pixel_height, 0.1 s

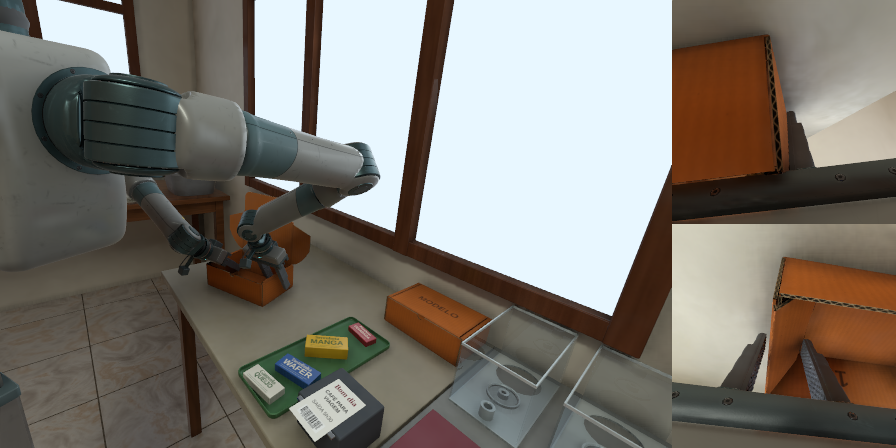R -151 517 942, 23 88 42, -88 0 48, 50. L -331 534 1065, 36 64 68, -88 0 47, 9. Base. Camera 556, 2 31 95, 100 -7 0

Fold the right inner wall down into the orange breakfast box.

R281280037520500489499 L235269007506499497498 B500500500
